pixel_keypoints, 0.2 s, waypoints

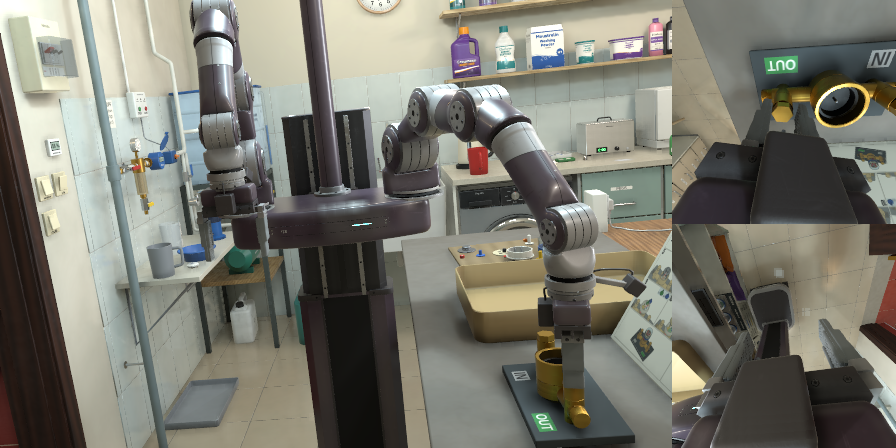R -185 51 1176, 11 97 20, -99 9 8, 94. L 355 223 940, 11 97 20, 31 -22 93, 36. Base. Camera 1394, -11 -97 -20

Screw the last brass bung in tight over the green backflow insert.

R392445500431535500372543500 L732605500725708501744731498 B500499500
